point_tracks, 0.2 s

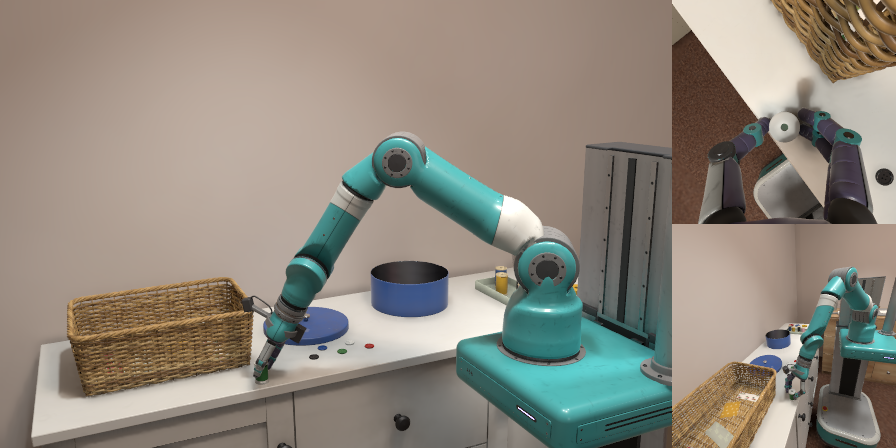R -145 277 1270, -43 85 31, 22 -23 95, 26, tips 0 -20 122, 10 20 123, -10 20 123. Camera 593, -3 -97 -23
0: (285.5, 315.6, 1.234)
1: (256.6, 370.7, 1.249)
2: (264.3, 360.3, 1.292)
3: (0.000, -0.020, 0.122)
4: (0.010, 0.020, 0.123)
5: (-0.010, 0.020, 0.123)

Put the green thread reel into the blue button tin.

0: (285.5, 315.6, 1.234)
1: (257.3, 369.8, 1.252)
2: (263.7, 361.3, 1.288)
3: (0.000, -0.015, 0.122)
4: (0.010, 0.016, 0.123)
5: (-0.010, 0.016, 0.123)
